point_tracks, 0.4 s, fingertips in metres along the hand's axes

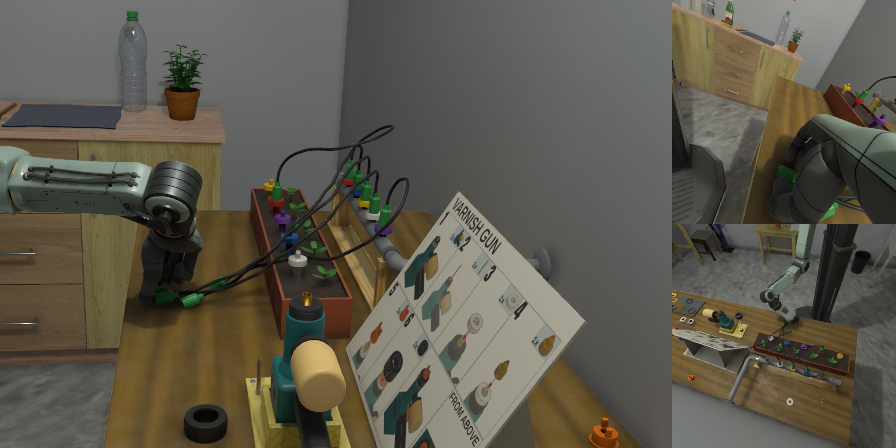R -301 115 1280, -29 90 34, 10 -32 94, 14, tips 23 33 129, 23 80 131, 8 52 89, -13 48 79. Base. Camera 564, 7 -94 -33
0: (168.5, 227.7, 1.240)
1: (149.3, 296.9, 1.264)
2: (156.0, 288.4, 1.297)
3 thumb: (0.023, 0.033, 0.129)
4 index: (0.023, 0.080, 0.131)
5 middle: (0.008, 0.052, 0.089)
6 ring: (-0.013, 0.048, 0.079)
base: (0.000, 0.000, 0.000)

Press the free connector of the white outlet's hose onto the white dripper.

0: (172.8, 232.6, 1.241)
1: (153.1, 301.4, 1.266)
2: (159.9, 292.9, 1.298)
4 index: (0.023, 0.081, 0.130)
